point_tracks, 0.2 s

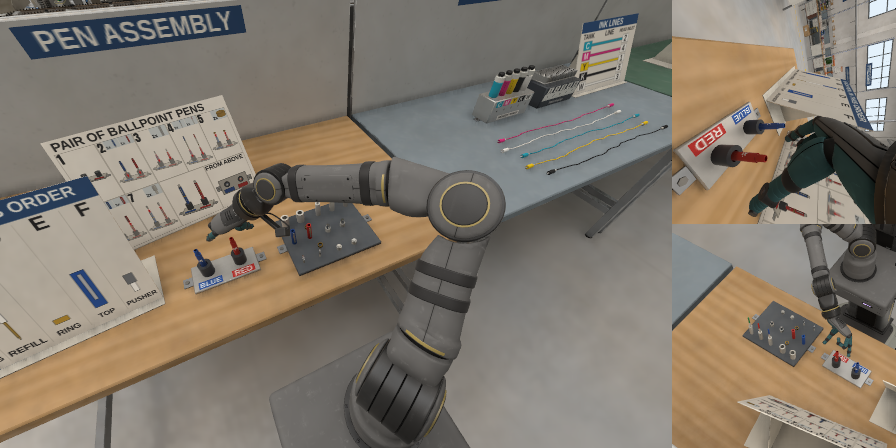R -244 19 651, -25 26 94, -90 30 -32, 57, tips 13 -9 104, 13 86 105, 6 37 62. Base. Camera 615, 0 -67 -74
0: (222.2, 216.9, 0.539)
1: (245.6, 226.2, 0.664)
2: (211.3, 236.6, 0.639)
3: (0.013, -0.009, 0.104)
4: (0.013, 0.086, 0.105)
5: (0.006, 0.037, 0.062)
base: (0.000, 0.000, 0.000)

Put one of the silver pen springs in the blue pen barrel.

0: (231.4, 218.9, 0.540)
1: (247.2, 227.8, 0.661)
2: (222.8, 235.6, 0.643)
3: (0.013, 0.002, 0.098)
4: (0.013, 0.074, 0.097)
5: (0.006, 0.037, 0.061)
